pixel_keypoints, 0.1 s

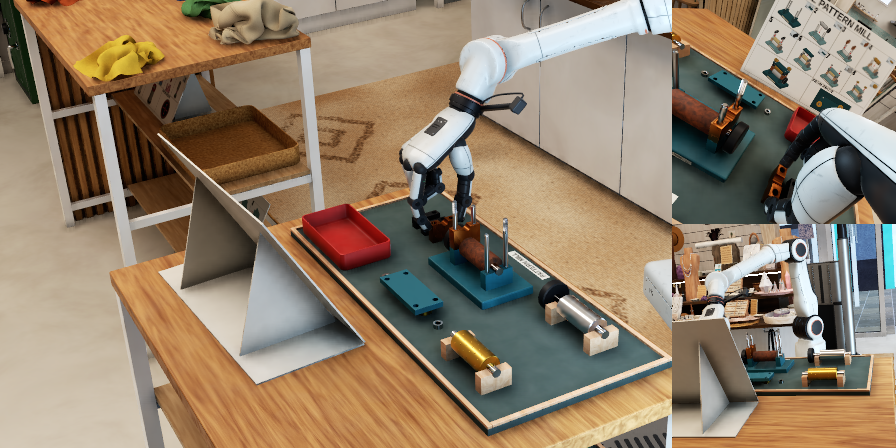R 192 -13 2029, 12 92 37, -90 26 -34, 28, tips 21 32 177, 22 100 178, 9 64 89, -15 60 80, -31 59 72. Camera 994, -8 -88 -46

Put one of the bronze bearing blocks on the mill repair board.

R598395500614483499593492500t501499500i500500500m500500500r500500500l501499500
